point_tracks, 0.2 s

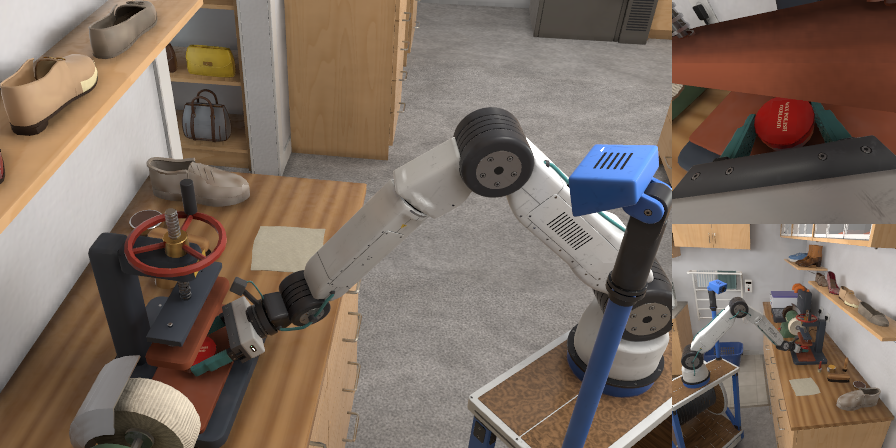R -257 236 1286, -89 45 3, -27 -59 77, 74. Camera 1024, 0 -80 -61
0: (253.3, 322.2, 1.282)
1: (198.3, 370.2, 1.250)
2: (192.4, 333.1, 1.322)

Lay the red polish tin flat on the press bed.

0: (253.3, 323.9, 1.284)
1: (198.9, 375.9, 1.244)
2: (191.9, 331.3, 1.331)
